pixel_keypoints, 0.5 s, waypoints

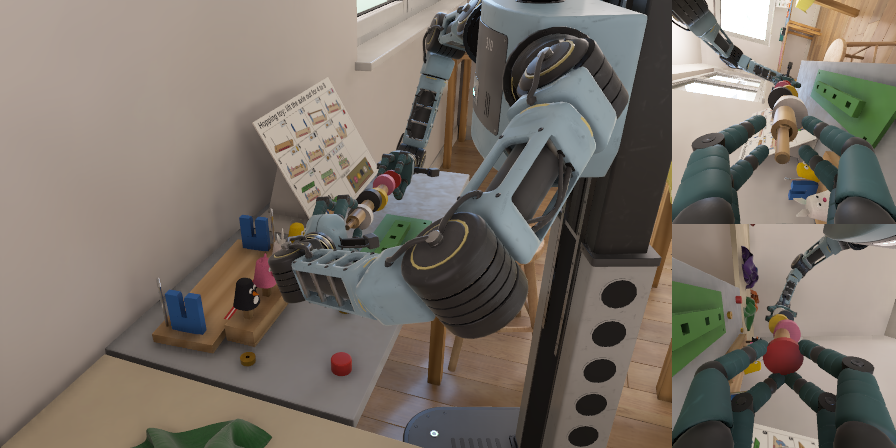R 116 -100 1219, -33 30 -89, 8 -94 -35, 28, tips 19 -23 130, 19 21 130, -19 5 130, -19 -3 131. L 15 -6 973, 31 -33 89, 17 94 29, 36, tips 18 26 131, 19 -26 131, -19 -25 131, -19 25 131. Base. Camera 631, -3 -88 -47

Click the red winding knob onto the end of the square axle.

R564413500550441498553420502t499533483i509452461m500457456r500544453 L478542467504527471499476469t500501500i500499500m500498500r500502500 B500500500
